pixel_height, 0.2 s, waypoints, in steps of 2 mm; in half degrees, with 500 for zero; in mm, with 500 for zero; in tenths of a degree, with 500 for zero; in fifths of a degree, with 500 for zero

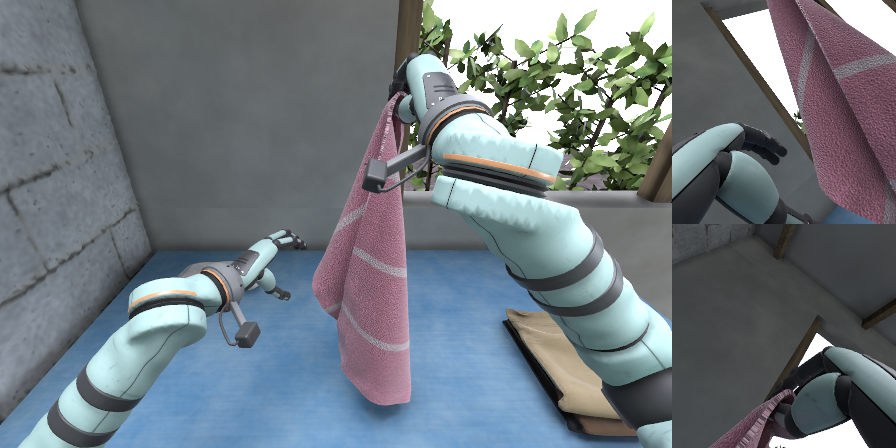R 76 49 424, -18 33 93, 3 -94 34, 0, tips 14 33 104, 18 42 103, 3 39 106. L -71 309 429, 48 68 56, -24 71 -66, 70, tips 12 2 104, 18 -81 105, 4 -81 105. Base. Head 0 20. Camera 1394, 0 46 89, 100 0 0

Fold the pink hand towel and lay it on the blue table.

R396099673t505538475i498478486m502485490 L291269543500500500499t500500500i500500500m500500500
